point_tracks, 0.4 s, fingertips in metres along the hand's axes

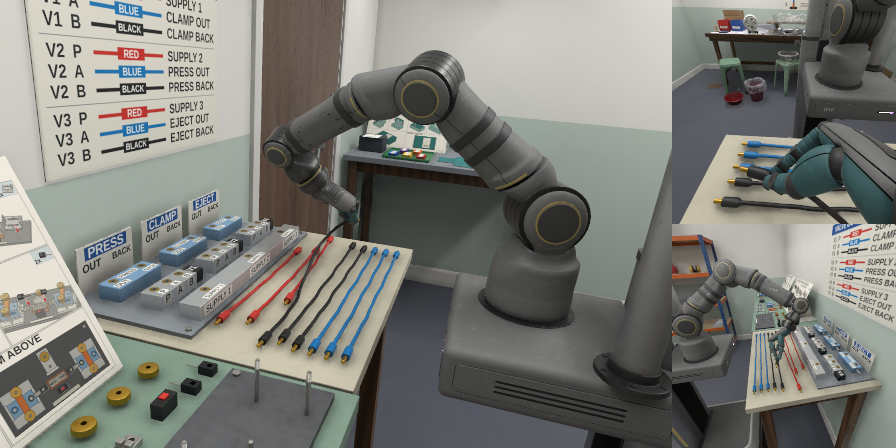R 28 -9 1031, 18 55 82, 80 41 -45, 0, tips 15 30 106, 14 45 106, 5 37 57. Base. Camera 402, 7 -95 -31
0: (338.1, 183.7, 0.933)
1: (344.3, 216.8, 1.035)
2: (352.0, 220.7, 1.026)
3 thumb: (0.015, 0.030, 0.106)
4 index: (0.014, 0.045, 0.106)
5 middle: (0.005, 0.037, 0.057)
base: (0.000, 0.000, 0.000)

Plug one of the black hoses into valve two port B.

0: (311.5, 166.0, 0.905)
1: (314.1, 210.3, 0.996)
2: (317.8, 216.4, 0.982)
3 thumb: (0.014, 0.041, 0.102)
4 index: (0.016, 0.035, 0.103)
